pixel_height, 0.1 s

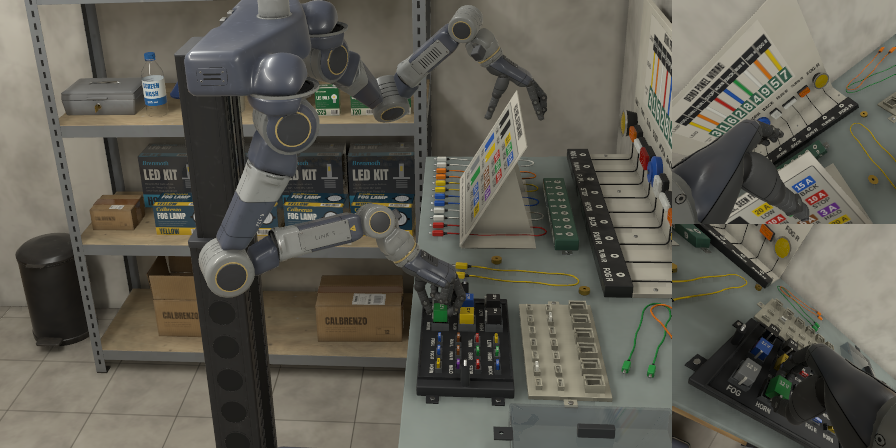R 160 977 1632, 5 100 0, 99 -5 -13, 25, tips 14 27 124, 23 67 125, 6 68 125, -10 43 56, -22 42 51. L 373 712 2029, 0 100 0, -99 0 13, 96, tips 15 12 123, 21 -106 124, 4 -106 125, -13 -107 122, -28 -104 102. Base. Camera 1035, -2 43 90, 100 5 0

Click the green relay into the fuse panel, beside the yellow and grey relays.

R437311046500501500485t503531488i498483495m499484494r500500500l501499501 L514114322500500500500 B500500500
